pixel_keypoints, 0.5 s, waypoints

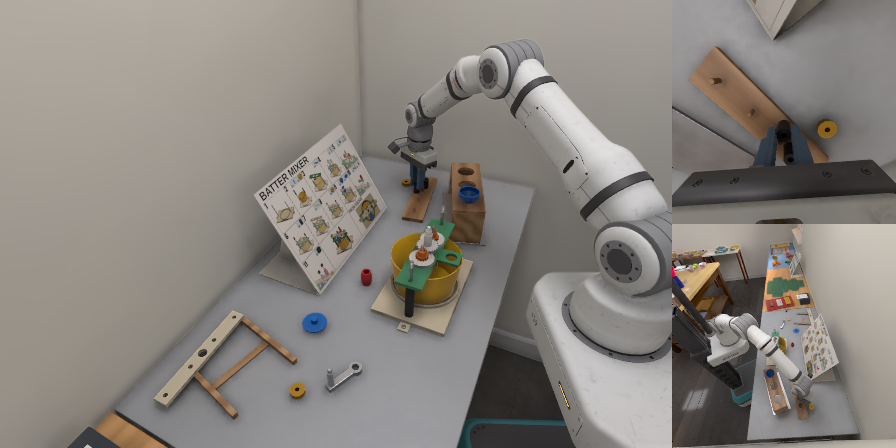R 248 -126 1303, 7 80 60, -51 -49 71, 18. Base. Camera 741, -7 -80 -60

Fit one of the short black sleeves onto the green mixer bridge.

R582357413582419423577414414 B500500500
